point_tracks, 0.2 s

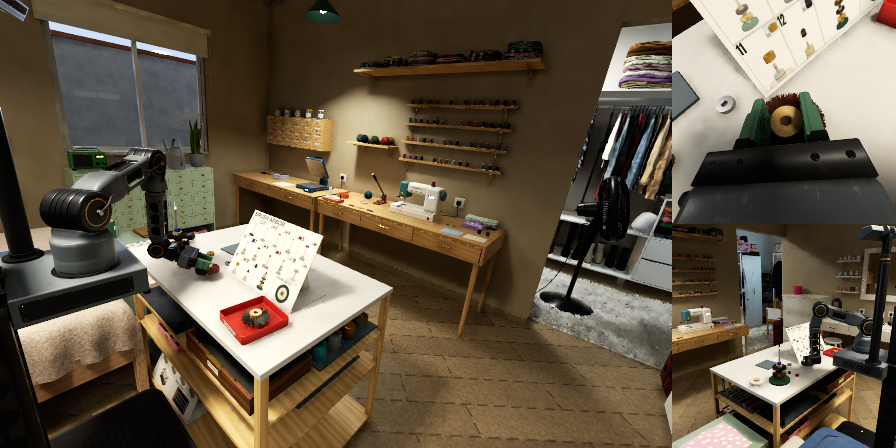R -535 161 1253, 88 35 30, 19 32 -93, 37. Base. Camera 1428, 8 -95 -31
0: (176.5, 252.3, 1.216)
1: (207.9, 258.8, 1.279)
2: (205.1, 264.8, 1.226)
base: (0.000, 0.000, 0.000)

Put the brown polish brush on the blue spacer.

0: (174.3, 241.6, 1.214)
1: (205.1, 249.9, 1.264)
2: (204.3, 251.8, 1.246)
